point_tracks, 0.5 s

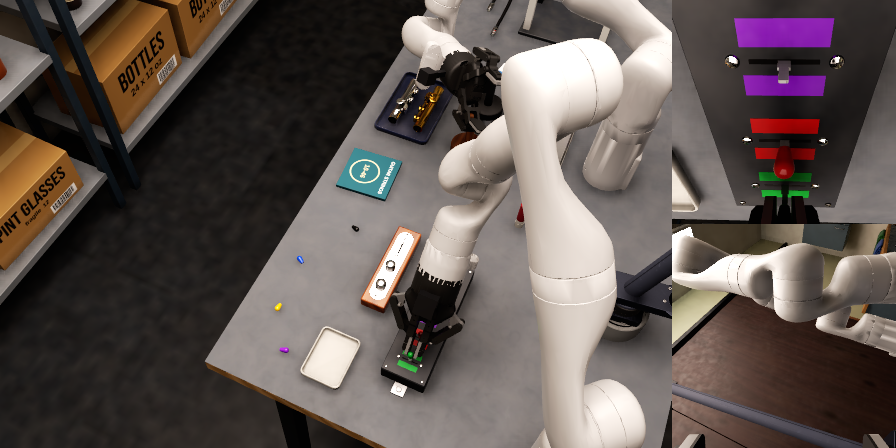R 265 -206 1204, 24 60 -76, -20 80 57, 85. L 133 198 1161, -24 87 43, 90 37 -25, 9. Camera 1143, -2 -57 -82
0: (461.4, 73.8, 1.295)
1: (498.0, 76.2, 1.174)
2: (478.4, 130.7, 1.234)
10: (436.1, 281.7, 1.109)
11: (422.5, 345.1, 1.158)
12: (406.6, 338.0, 1.165)

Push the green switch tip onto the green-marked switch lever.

0: (461.4, 73.7, 1.295)
1: (497.9, 76.2, 1.174)
2: (478.4, 130.7, 1.233)
10: (435.9, 283.7, 1.114)
11: (419.9, 345.5, 1.164)
12: (408.9, 340.6, 1.169)
